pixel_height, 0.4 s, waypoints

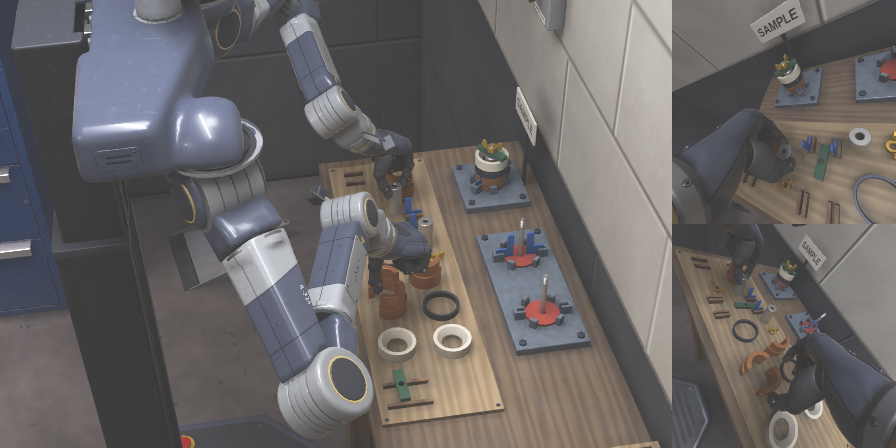R 38 1220 1313, -4 100 5, 73 0 68, 35, tips 15 12 124, 15 81 125, 6 44 74, -9 40 66, -21 39 60. L 50 1240 1567, 6 100 -6, -72 0 -70, 9, tips 15 -30 124, 15 -65 125, 6 -44 64, -10 -41 58, -21 -40 52. Base. Camera 1299, -3 64 76, 100 5 0

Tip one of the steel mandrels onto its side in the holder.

R393275079500500500501t500500500i500500500m500500500r500499499l500500499 L396151139500500500491t501490498i501509498m500499498r499499499l500499499 B500500500
